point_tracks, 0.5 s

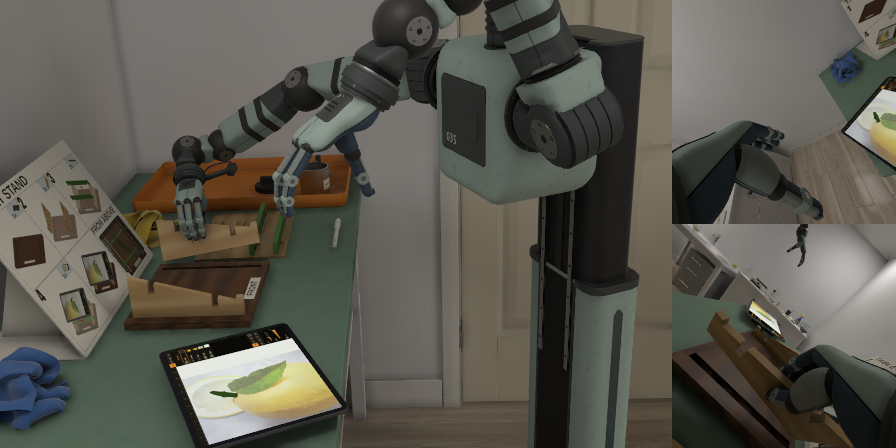R -267 19 1632, 20 98 -1, -5 -1 -100, 6, tips 13 29 105, 18 48 105, 3 47 105, -10 46 102. L -11 -31 918, 6 93 37, 94 -18 29, 81, tips 13 10 103, 18 -89 104, 3 -89 105, -11 -90 102. Base. Camera 688, -6 -93 -37
0: (188.4, 173.1, 1.634)
1: (201.6, 232.5, 1.645)
2: (198.9, 232.6, 1.619)
3: (0.013, 0.029, 0.105)
4: (0.018, 0.048, 0.105)
5: (0.003, 0.047, 0.105)
6: (-0.010, 0.046, 0.102)
10: (317.5, 88.4, 0.873)
11: (367.1, 187.2, 0.932)
12: (281.9, 202.8, 0.903)
13: (0.013, 0.010, 0.103)
14: (0.018, -0.089, 0.104)
15: (0.003, -0.089, 0.105)
16: (-0.011, -0.090, 0.102)
base: (0.000, 0.000, 0.000)

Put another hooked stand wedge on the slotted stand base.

0: (188.6, 179.0, 1.635)
1: (201.6, 238.3, 1.644)
2: (199.3, 238.5, 1.624)
3: (0.011, 0.039, 0.102)
4: (0.017, 0.042, 0.103)
5: (0.003, 0.045, 0.104)
6: (-0.010, 0.044, 0.101)
10: (317.7, 88.4, 0.873)
11: (367.2, 187.3, 0.932)
12: (282.0, 202.8, 0.903)
